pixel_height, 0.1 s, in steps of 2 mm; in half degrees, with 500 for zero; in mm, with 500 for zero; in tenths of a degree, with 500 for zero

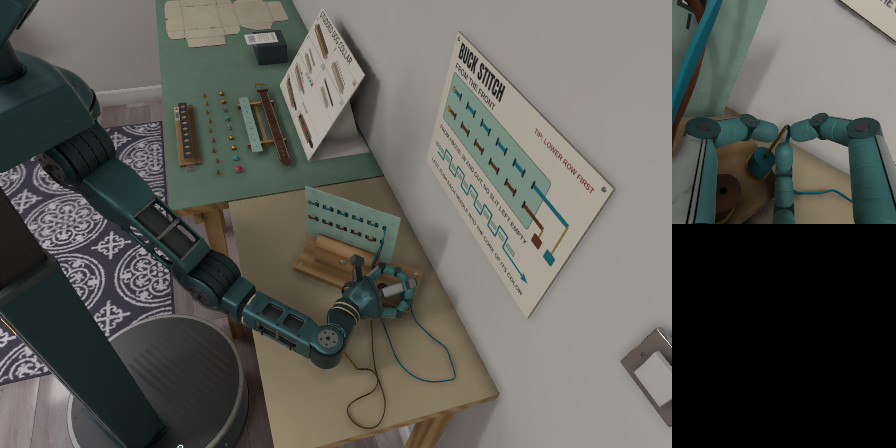R 201 816 579, 92 2 40, 40 0 -92, 15, tips 0 -16 136, 14 8 137, -14 8 136. Base. Camera 889, 3 74 67, 100 -4 0

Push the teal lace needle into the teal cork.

R413282036500500500501t500500500i500499500m500500499 B500500500
